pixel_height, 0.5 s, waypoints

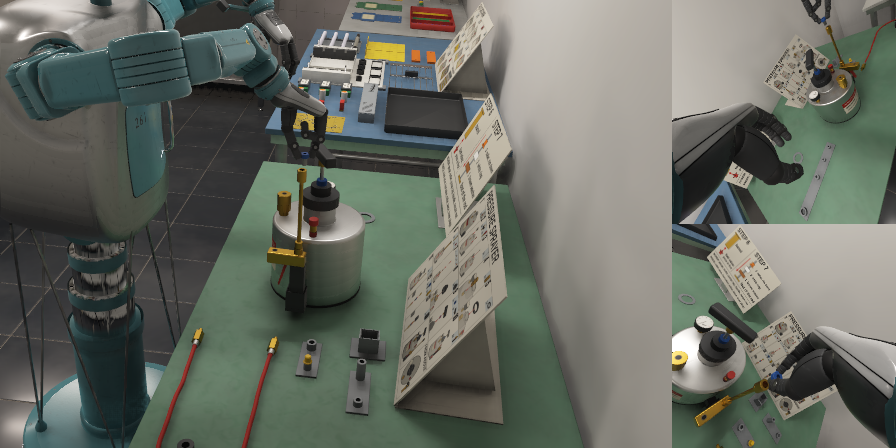R -25 500 1189, 5 100 -3, 97 -4 25, 4, tips 15 33 125, 16 59 126, 7 45 64. L -113 484 1630, 0 100 0, -81 0 58, 39, tips 15 -20 124, 23 -74 126, 6 -74 125. Base. Camera 868, 3 48 88, 100 -6 0

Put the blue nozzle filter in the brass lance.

R302154361501500499496t501507498i501492498m500499501 L275070384500500500501t500500500i500500500m500500500 B500500500
